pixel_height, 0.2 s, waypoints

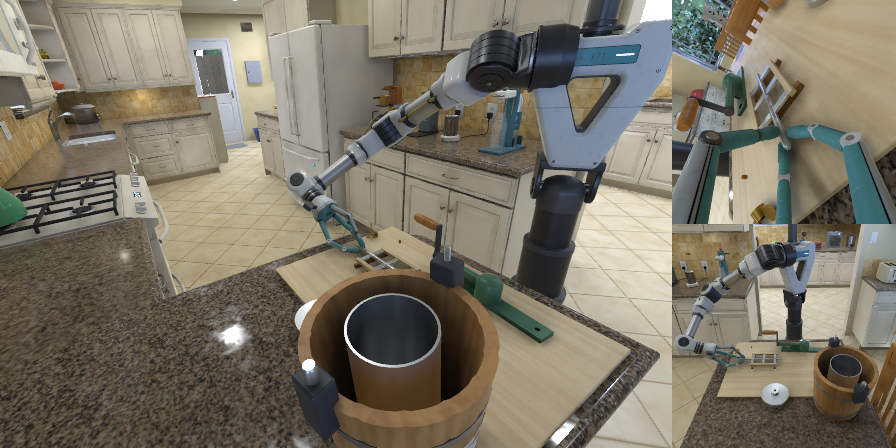R 41 467 810, 60 45 -66, -31 89 33, 10, tips 0 -12 200, 9 5 199, -10 6 199. Base. Camera 497, -2 43 90, 100 6 0

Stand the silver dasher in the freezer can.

R359246030500500500490t500506498i491495497m509495497 B500500500
